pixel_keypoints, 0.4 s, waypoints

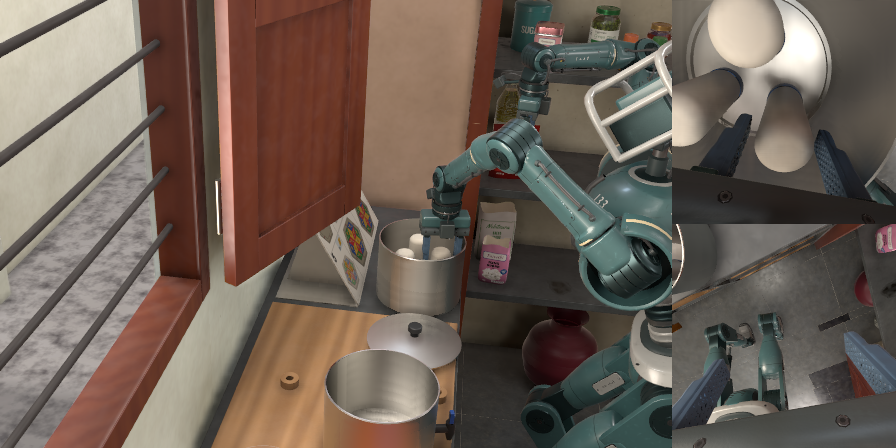R 464 -204 1993, -3 88 47, 35 -43 83, 110. L 249 82 1934, -4 88 46, 100 2 5, 61. Base. Camera 1092, 3 -88 -47

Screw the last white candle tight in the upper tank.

L608483501614550500591549501 B500500500
